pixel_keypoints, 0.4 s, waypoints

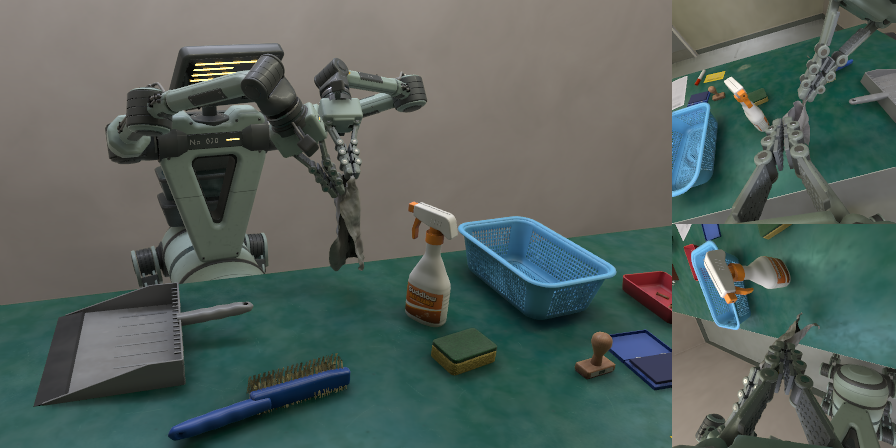R -3 -69 1036, 46 65 61, -88 43 20, 1. L 30 -108 1107, 17 87 -47, -97 6 -23, 2. Camera 595, 4 -91 -40

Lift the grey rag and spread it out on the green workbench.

R489361527524436511517444506 L500346508510418509523416513
